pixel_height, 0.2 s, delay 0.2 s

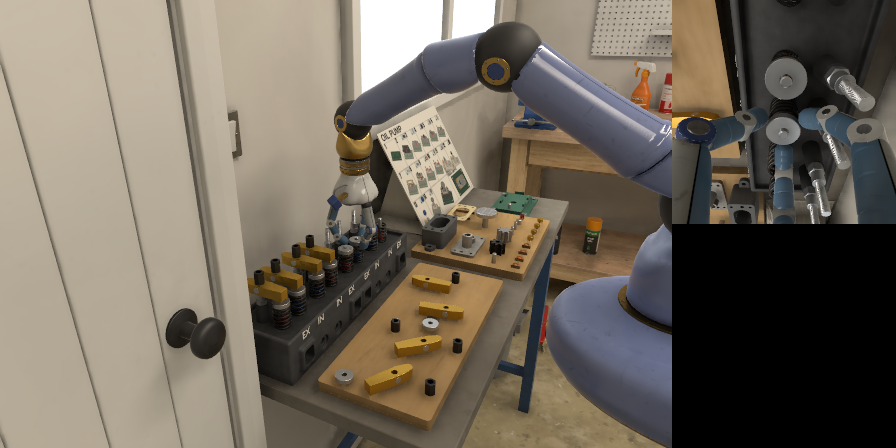R 27 463 980, 0 100 2, -53 -1 85, 33, tips 0 -25 146, 20 12 146, -22 12 146. Base. Camera 594, -1 40 92, 100 3 0

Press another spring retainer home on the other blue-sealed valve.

R356233143500500500503t500499501i502501501m499501501 B500500500
